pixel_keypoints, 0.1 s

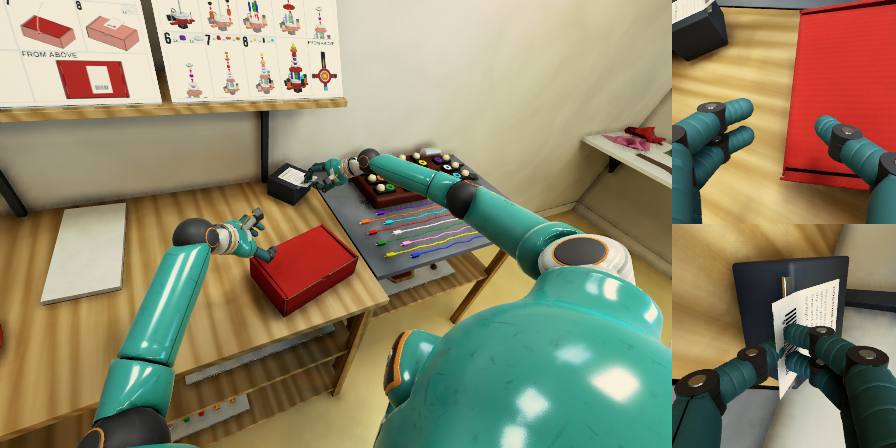R -84 -144 1067, -77 17 61, -46 -82 -35, 0, tips 0 -8 145, 12 8 147, -12 8 146. L -174 38 770, 28 6 96, 64 73 -23, 45, tips 0 32 146, 12 -30 146, -12 -30 146. Base. Camera 701, 15 -73 -66

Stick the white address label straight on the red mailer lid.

R502417496476436496473429496t500511495i500489496m500491496 L399521500t500500500i500500500m500500500 B500500500
